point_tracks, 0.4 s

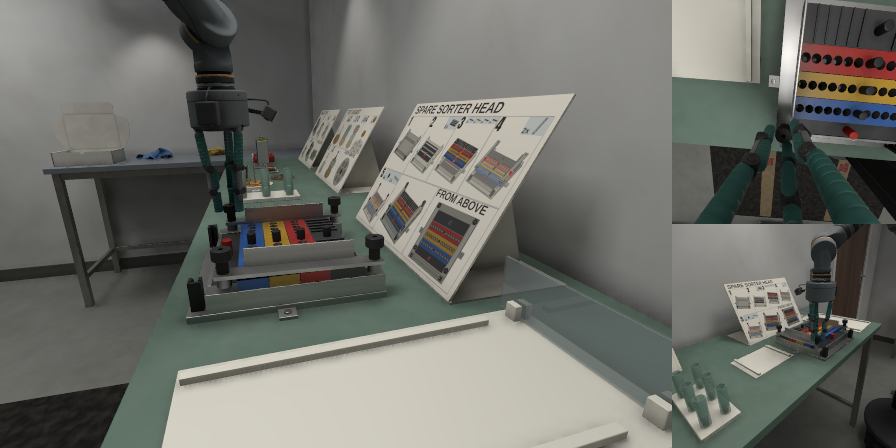R -200 -40 673, 3 95 30, 87 12 -47, 29. Base. Camera 248, -2 -95 -30
0: (221.3, 136.9, 0.636)
1: (220.0, 200.8, 0.684)
2: (238.9, 203.3, 0.661)
base: (0.000, 0.000, 0.000)

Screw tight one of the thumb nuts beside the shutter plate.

0: (220.2, 129.1, 0.632)
1: (215.8, 194.9, 0.673)
2: (240.8, 195.4, 0.663)
